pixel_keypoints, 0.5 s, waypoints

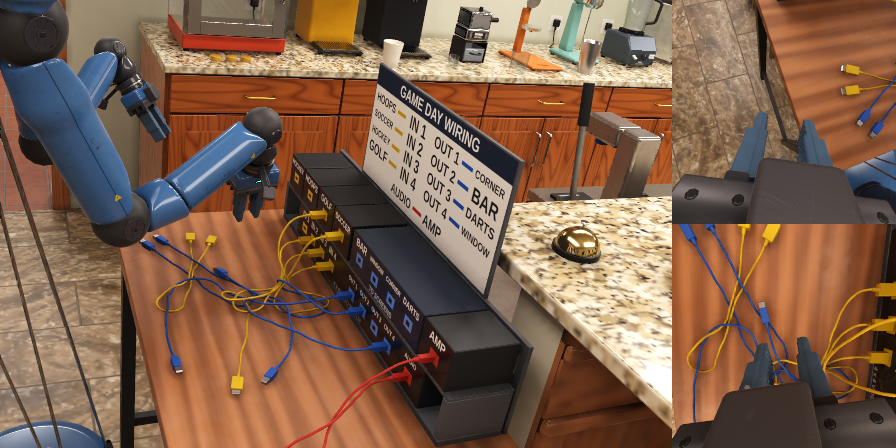R -188 -26 1538, -22 70 67, 84 -22 50, 28. L -433 -225 1825, 47 82 32, -10 41 -91, 34. Base. Camera 1662, 14 -89 -44

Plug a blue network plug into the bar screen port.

R396477559380550541398544544 L299300500 B500500500
